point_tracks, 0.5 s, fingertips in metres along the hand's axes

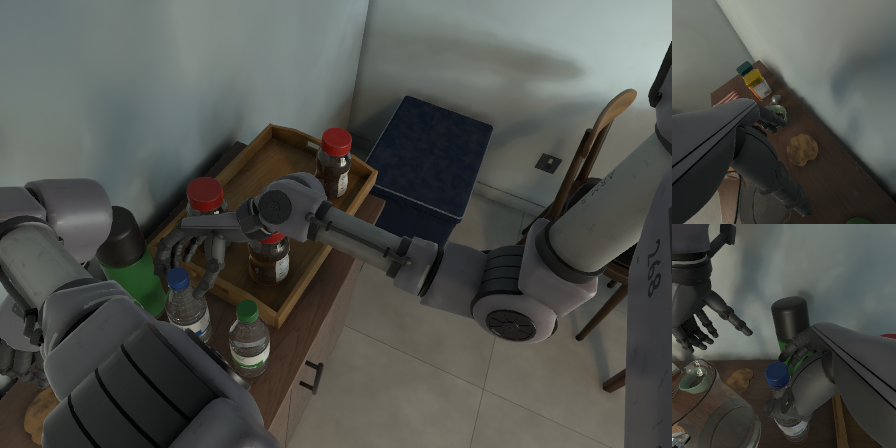R -238 84 704, -46 88 14, -84 -48 25, 55, tips 15 12 124, 24 82 125, 5 82 125, -14 83 122, -36 83 109. L -389 139 624, -17 42 89, 52 -73 45, 96, tips 15 12 123, 26 -105 124, 5 -106 125, -16 -106 122, -40 -102 103. Base. Camera 828, 11 -61 -78
0: (213.1, 209.0, 0.687)
1: (199.1, 290.5, 0.694)
2: (162.1, 265.5, 0.714)
3 thumb: (0.015, 0.012, 0.124)
4 index: (0.024, 0.082, 0.125)
5 middle: (0.005, 0.082, 0.125)
6 ring: (-0.014, 0.083, 0.122)
7 little: (-0.036, 0.083, 0.109)
10: (8.4, 301.2, 0.517)
11: (82.2, 291.4, 0.650)
12: (13.9, 361.8, 0.598)
13 thumb: (0.015, 0.012, 0.123)
14 index: (0.026, -0.105, 0.124)
15 middle: (0.005, -0.106, 0.125)
16 ring: (-0.016, -0.106, 0.122)
17 little: (-0.040, -0.102, 0.103)
base: (0.000, 0.000, 0.000)

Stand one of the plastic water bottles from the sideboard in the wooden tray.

0: (213.2, 208.9, 0.687)
1: (195.3, 287.8, 0.696)
2: (165.9, 267.9, 0.712)
3 thumb: (0.015, 0.018, 0.124)
4 index: (0.023, 0.073, 0.125)
5 middle: (0.005, 0.073, 0.125)
6 ring: (-0.014, 0.074, 0.122)
7 little: (-0.034, 0.073, 0.109)
